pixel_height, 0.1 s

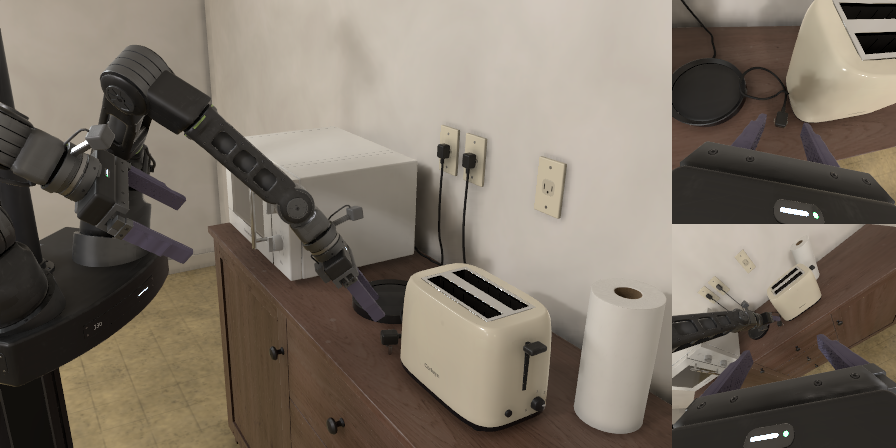R -231 340 887, 69 60 40, 25 33 -91, 110. L 69 601 1134, 57 82 7, 10 1 -100, 60. Camera 708, 0 36 93, 100 1 0

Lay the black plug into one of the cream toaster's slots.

R177225369500500500500 L375306102500500500500
